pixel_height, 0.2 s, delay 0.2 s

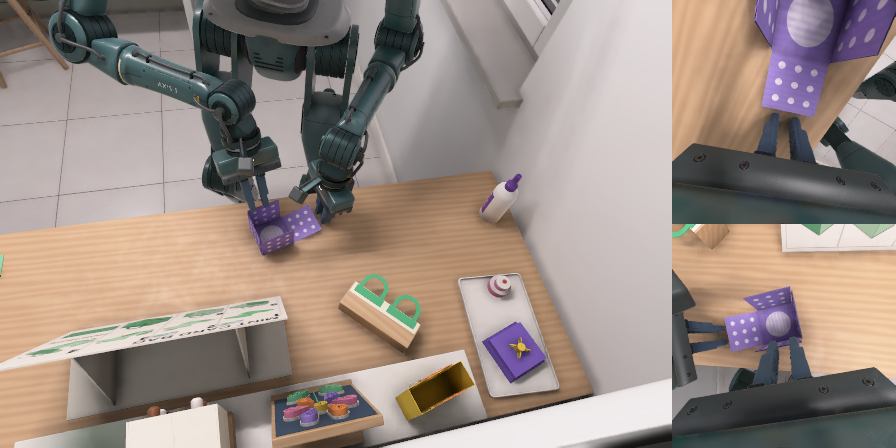R -93 735 456, 17 92 -36, -90 -1 -44, 16. L 39 798 474, -9 100 -5, -44 0 90, 16. Base. Camera 812, 7 87 49, 100 -8 0

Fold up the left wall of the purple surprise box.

R257202071500500500501 L318215012500500500500 B500500500
